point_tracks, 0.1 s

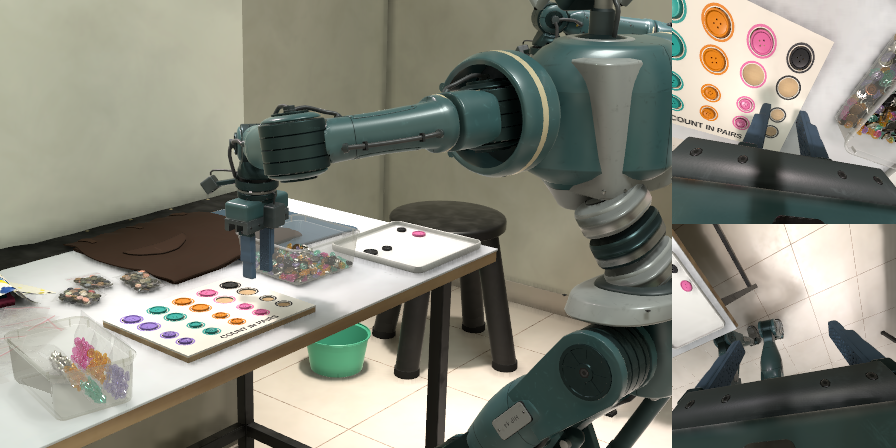R 416 -203 2024, -1 96 28, 78 -17 60, 110. L -128 71 1652, -1 96 29, 55 -24 80, 35. Base. Camera 602, 1 -96 -29
0: (545.7, 62.3, 1.990)
1: (519.7, 125.6, 1.985)
2: (562.4, 118.7, 2.063)
10: (256.2, 195.8, 1.618)
11: (266.9, 261.7, 1.674)
12: (246.6, 270.7, 1.631)
base: (0.000, 0.000, 0.000)

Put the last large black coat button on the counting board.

0: (545.7, 62.3, 1.990)
1: (519.7, 125.6, 1.985)
2: (562.4, 118.6, 2.063)
10: (283.9, 200.3, 1.593)
11: (293.0, 266.7, 1.651)
12: (276.1, 276.7, 1.604)
